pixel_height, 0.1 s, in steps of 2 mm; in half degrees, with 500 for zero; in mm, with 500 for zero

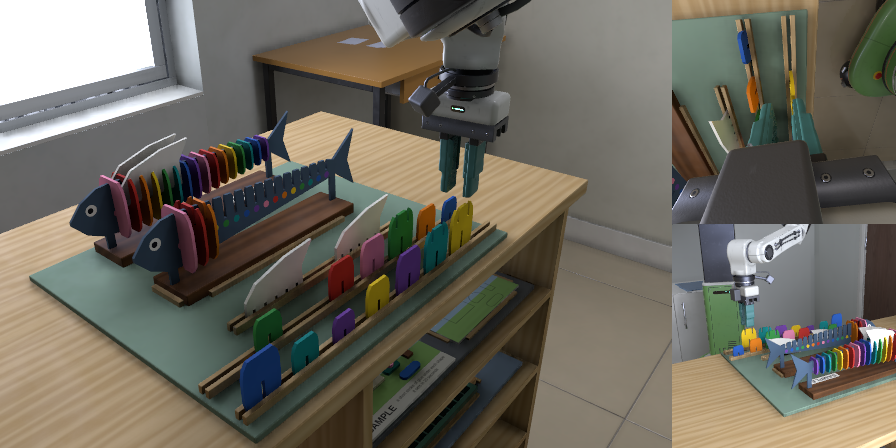R 155 349 753, 0 100 0, 83 0 -56, 20. Camera 1259, -1 48 88, 100 2 0

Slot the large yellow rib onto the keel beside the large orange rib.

R469184453500512500500
